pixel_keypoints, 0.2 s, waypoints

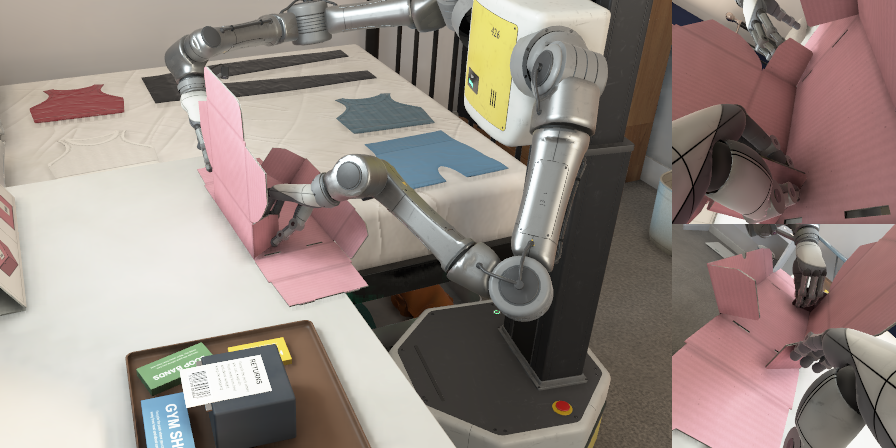R -276 -149 1726, 1 90 44, 39 40 -83, 104, tips 7 -26 126, 24 127 125, 6 128 125, -11 129 121. L -122 26 1481, -45 84 31, 73 55 -41, 0, tips 17 -44 133, 24 -57 135, 7 -57 134, -11 -59 130. Base. Camera 1578, 1 -86 -51

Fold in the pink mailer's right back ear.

R391329496386394495401421494t500500500i501500500m500500500r500499501 L463445502440528502432520502t493474488i497521489m499509495r500501500 B500500500
